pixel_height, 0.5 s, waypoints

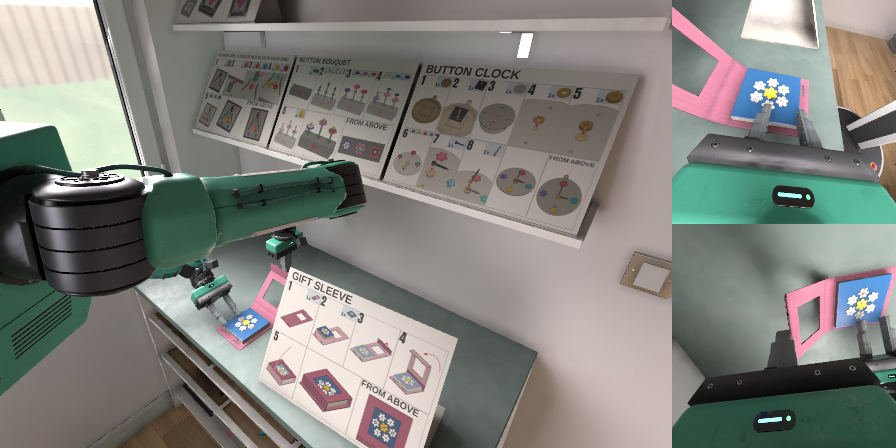R -156 663 920, -2 100 0, -64 -1 -77, 0. L -319 756 807, 64 55 -54, -65 0 -76, 38. Base. Camera 786, 0 48 88, 100 0 0

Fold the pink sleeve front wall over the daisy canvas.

R264271161491499507500 L229318023501500501500 B500500500
